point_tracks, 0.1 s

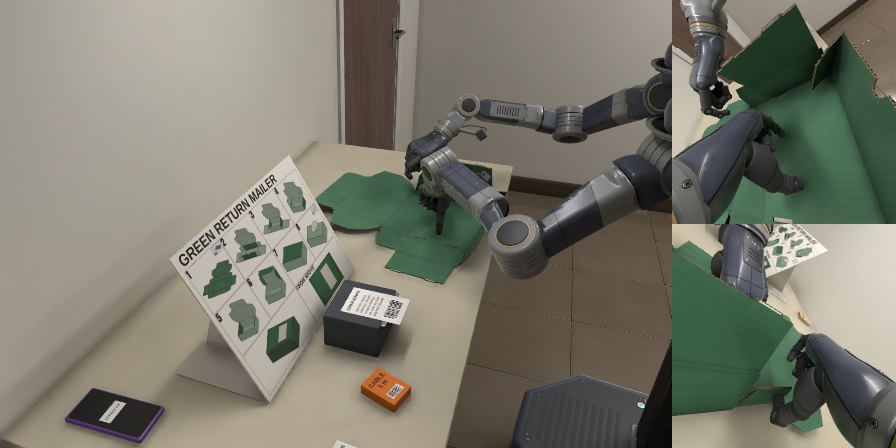R 230 -125 1528, -24 86 45, -79 10 -60, 35, tips 14 12 110, 15 80 110, 6 44 74, -10 40 66, -21 39 60. L 267 -11 1415, 2 85 53, -15 52 -84, 49, tips 15 -2 125, 15 -87 126, 6 -44 73, -10 -41 65, -21 -39 58. Base. Camera 742, -2 -86 -51
0: (430.6, 138.5, 1.474)
1: (423.9, 177.9, 1.545)
2: (410.0, 178.8, 1.512)
3: (0.014, 0.012, 0.110)
4: (0.015, 0.080, 0.110)
5: (0.006, 0.044, 0.074)
6: (-0.010, 0.040, 0.066)
7: (-0.021, 0.039, 0.060)
10: (441.8, 177.4, 1.352)
11: (438.1, 225.8, 1.386)
12: (437.8, 212.1, 1.444)
13: (0.015, -0.002, 0.125)
14: (0.015, -0.087, 0.126)
15: (0.006, -0.044, 0.073)
16: (-0.010, -0.041, 0.065)
17: (-0.021, -0.039, 0.058)
base: (0.000, 0.000, 0.000)

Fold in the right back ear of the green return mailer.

0: (424.3, 146.5, 1.450)
1: (418.7, 185.6, 1.523)
2: (405.4, 187.7, 1.491)
3: (0.019, 0.015, 0.108)
6: (-0.010, 0.041, 0.065)
10: (441.4, 183.4, 1.359)
11: (437.8, 232.0, 1.390)
12: (437.6, 217.6, 1.452)
13: (0.015, 0.000, 0.125)
14: (0.015, -0.092, 0.126)
